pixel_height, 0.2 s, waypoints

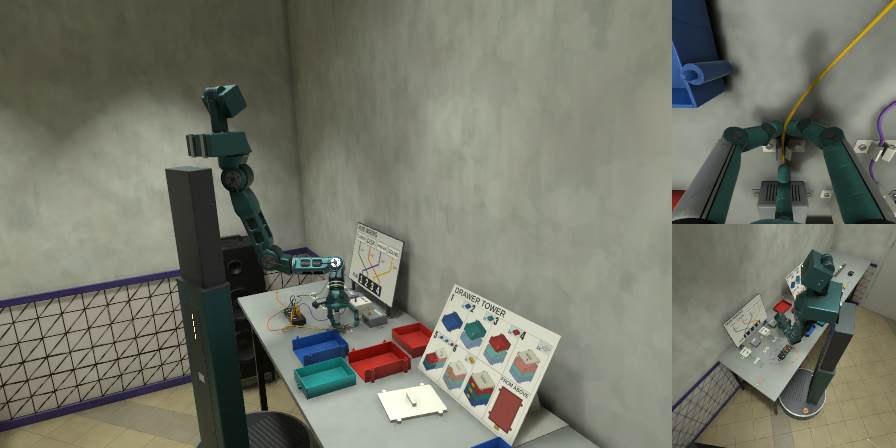R -36 810 1671, 3 100 1, 12 -1 99, 42, tips 0 -10 153, 9 5 152, -58 33 152. Base. Camera 825, -1 23 97, 100 6 0

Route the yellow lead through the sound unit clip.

R341328015500490500501t500500499i500500500m501500500 B500500500
